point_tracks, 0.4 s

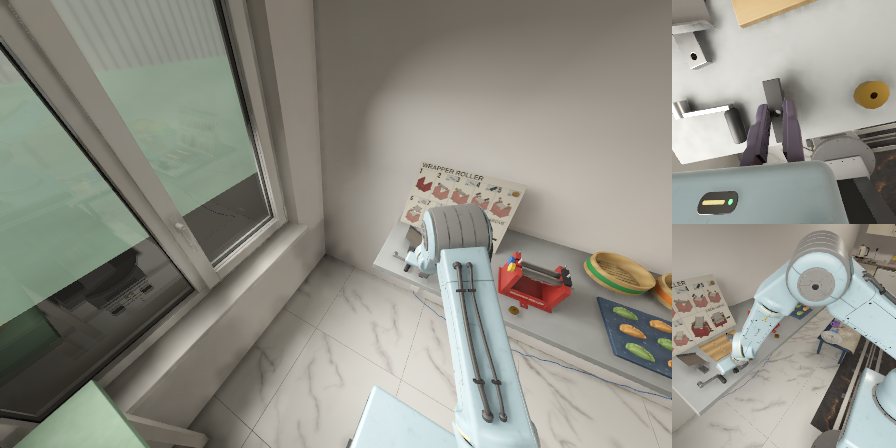R 351 179 872, 28 38 88, 81 39 -43, 15. Base. Camera 750, 0 -74 -67
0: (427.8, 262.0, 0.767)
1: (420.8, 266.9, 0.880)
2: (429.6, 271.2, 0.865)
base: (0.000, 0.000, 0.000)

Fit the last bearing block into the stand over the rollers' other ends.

0: (446.2, 255.6, 0.734)
1: (438.2, 262.3, 0.845)
2: (443.6, 264.7, 0.836)
